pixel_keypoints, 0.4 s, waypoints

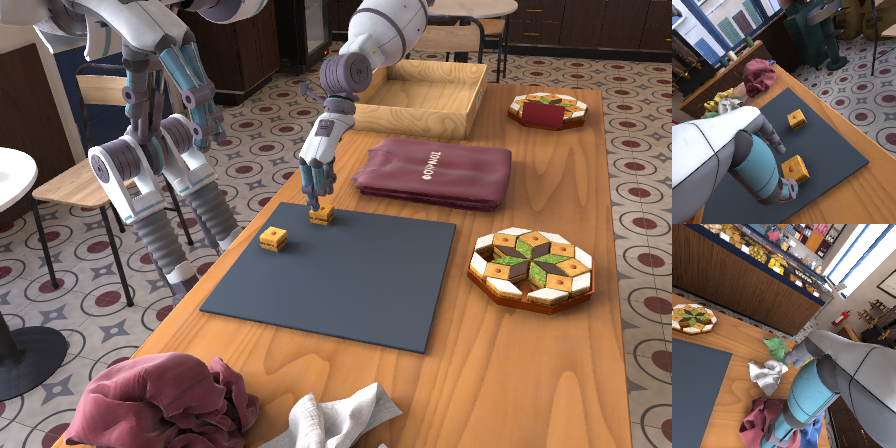R -198 -127 668, 5 84 54, 79 30 -53, 119, tips 21 -14 152, 30 130 154, 6 130 155. L -30 -62 1175, 6 84 53, 38 -51 77, 29, tips 21 -23 153, 22 -92 155, 8 -54 93. Base. Camera 652, -5 -84 -54

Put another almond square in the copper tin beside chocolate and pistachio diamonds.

L482397513489467510480481515t500496500i500506500m500500500 B500500500
